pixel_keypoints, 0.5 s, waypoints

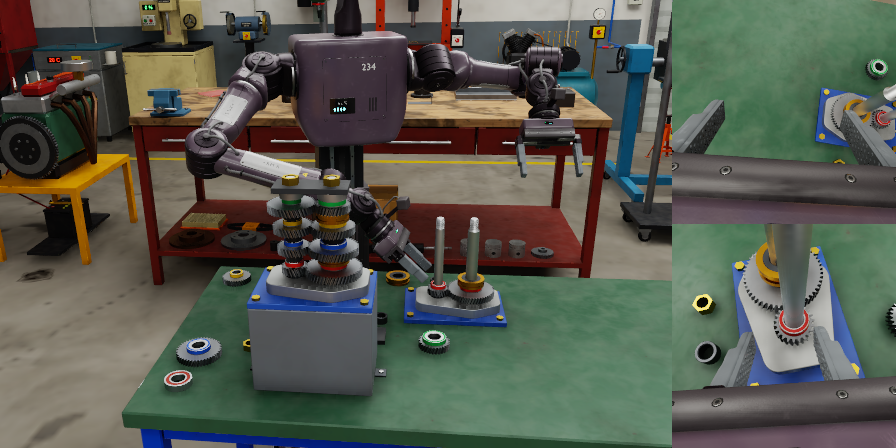R 197 104 1473, 72 69 7, -24 35 -90, 55. L 475 -117 1440, 0 93 -36, -100 1 3, 110. Base. Camera 719, -2 -93 -36

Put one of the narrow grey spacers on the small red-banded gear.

R568492584606542560593557573 L707348500683420500742419500 B500500500
